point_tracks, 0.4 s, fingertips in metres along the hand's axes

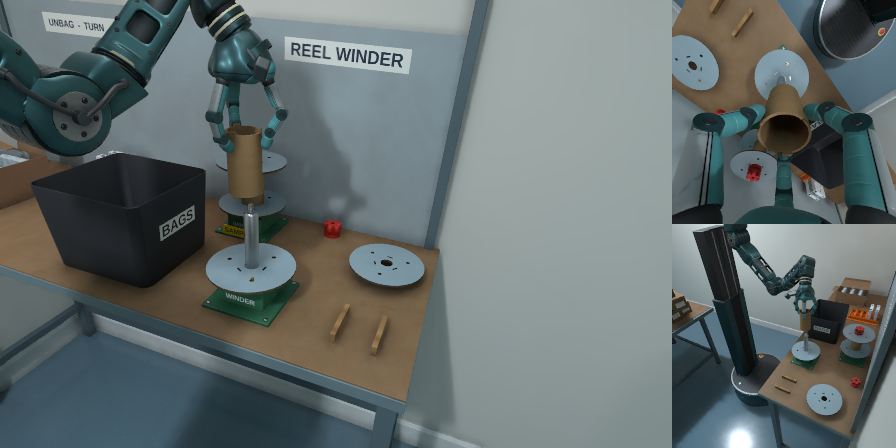R -150 -139 642, -7 88 47, -100 -8 -2, 52, tips 0 -34 152, 30 17 152, -30 17 152. Base. Camera 514, 8 -88 -46
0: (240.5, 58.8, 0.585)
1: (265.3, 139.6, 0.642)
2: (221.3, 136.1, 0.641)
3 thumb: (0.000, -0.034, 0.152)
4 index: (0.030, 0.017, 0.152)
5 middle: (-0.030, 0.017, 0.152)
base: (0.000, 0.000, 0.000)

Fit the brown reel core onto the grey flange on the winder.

0: (242.3, 60.3, 0.591)
1: (262.1, 140.0, 0.648)
2: (227.4, 137.2, 0.647)
3 thumb: (0.000, -0.025, 0.149)
4 index: (0.021, 0.012, 0.149)
5 middle: (-0.019, 0.011, 0.148)
base: (0.001, 0.000, -0.001)
